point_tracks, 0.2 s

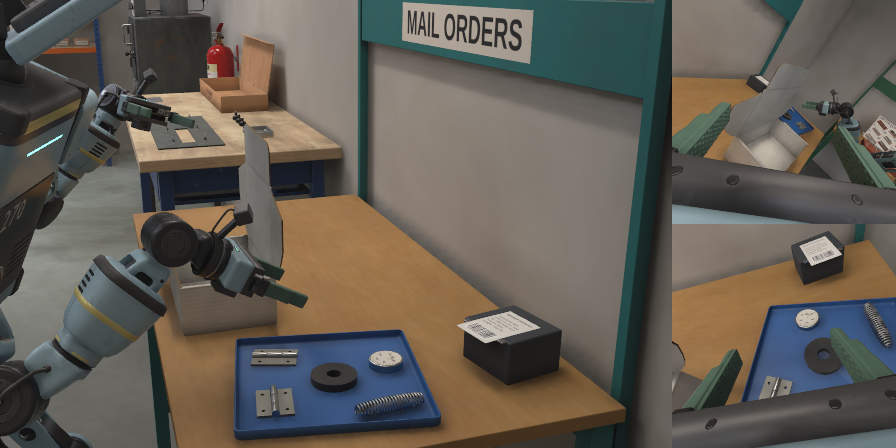R -78 97 1223, 78 36 50, 40 33 -86, 96. L -375 -237 1732, 72 27 -64, -64 -9 -76, 110. Base. Camera 1421, -1 -95 -30
0: (220.4, 258.9, 1.163)
1: (273.5, 270.4, 1.273)
2: (298.6, 300.0, 1.174)
10: (137.6, 107.9, 1.808)
11: (143.7, 111.3, 1.682)
12: (190.4, 122.5, 1.781)
base: (0.000, 0.000, 0.000)

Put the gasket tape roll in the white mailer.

0: (238.5, 272.5, 1.166)
1: (292.4, 292.3, 1.268)
2: (311.2, 322.9, 1.164)
10: (137.5, 107.8, 1.808)
11: (143.7, 111.2, 1.682)
12: (190.4, 122.4, 1.781)
